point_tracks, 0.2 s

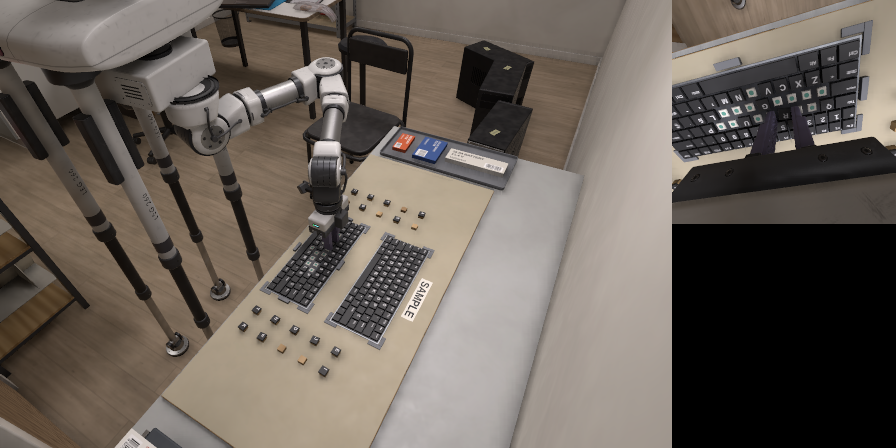R -11 44 1054, 5 71 71, 51 -63 59, 21. Base. Camera 807, -5 -70 -71
0: (327.4, 205.6, 0.970)
1: (326.3, 245.5, 1.042)
2: (334.8, 235.0, 1.066)
base: (0.000, 0.000, 0.000)

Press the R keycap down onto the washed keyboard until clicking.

0: (328.5, 205.3, 0.969)
1: (325.8, 244.8, 1.043)
2: (334.2, 234.2, 1.067)
